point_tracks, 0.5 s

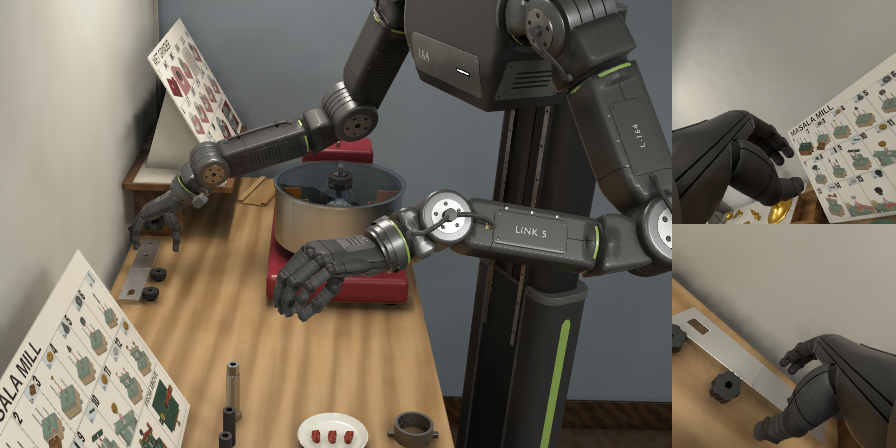R -358 42 1692, -10 91 40, -99 -8 -6, 64, tips 13 2 105, 20 79 106, 5 78 105, -8 34 56, -18 33 50. L -49 97 992, -56 82 10, 71 42 56, 22, tips 12 -22 104, 18 -57 106, 3 -57 106, -11 -58 102, -23 -59 92. Base. Camera 795, 5 -91 -40
0: (156.6, 188.2, 1.643)
1: (176.8, 245.6, 1.694)
2: (134.4, 242.3, 1.689)
3: (0.013, 0.002, 0.105)
4: (0.020, 0.079, 0.106)
5: (0.005, 0.078, 0.105)
6: (-0.008, 0.034, 0.056)
7: (-0.018, 0.033, 0.050)
10: (350.6, 221.0, 0.981)
11: (306.5, 312.1, 1.004)
12: (279.6, 298.9, 0.980)
13: (0.012, -0.022, 0.104)
14: (0.018, -0.057, 0.106)
15: (0.003, -0.057, 0.106)
16: (-0.011, -0.058, 0.102)
17: (-0.023, -0.059, 0.092)
base: (0.000, 0.000, 0.000)

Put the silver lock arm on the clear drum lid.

0: (146.7, 195.1, 1.641)
1: (164.1, 251.5, 1.692)
2: (131.1, 249.7, 1.689)
3: (0.013, 0.011, 0.104)
4: (0.020, 0.072, 0.105)
5: (0.005, 0.071, 0.105)
14: (0.018, -0.056, 0.106)
